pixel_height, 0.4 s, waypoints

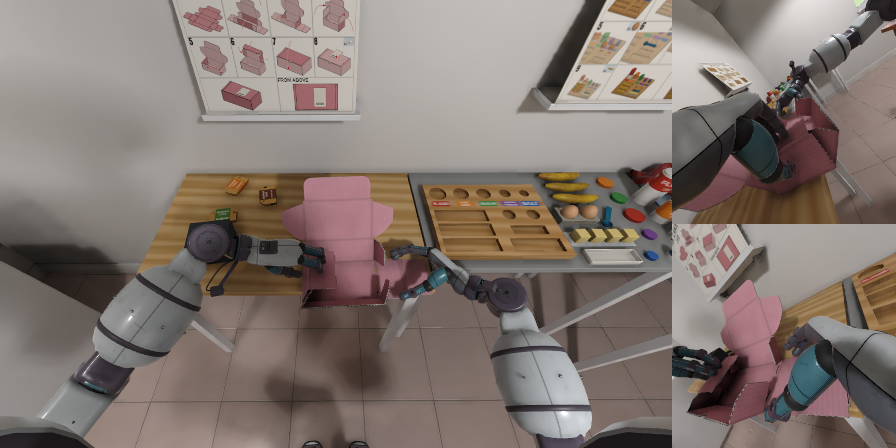R 181 678 357, -92 39 -6, -6 0 100, 107, tips 21 -6 153, 30 123 153, 6 120 154. L -76 642 347, 44 89 13, -89 45 -6, 45, tips 21 -25 153, 29 -91 155, 6 -91 154. Base. Head 0 52. Camera 719, 0 79 62, 100 0 0

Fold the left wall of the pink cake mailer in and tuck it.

R400272040500500500512t499461477i500536479m500539477 L306270069500500503485t500500500i501509499m500501500 B500500500 E499500
